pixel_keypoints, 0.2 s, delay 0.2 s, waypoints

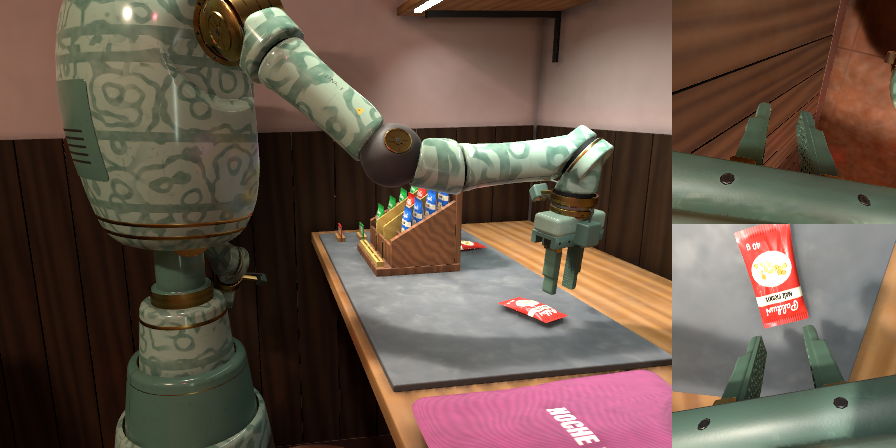R 365 96 868, -2 95 30, 88 -13 46, 36. L -303 227 1434, -23 66 71, -4 73 -68, 26. Base. Camera 1179, -2 -98 -22

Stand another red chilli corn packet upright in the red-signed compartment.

R733487500710597500734587500 L391586500386635500389614500 B500500500
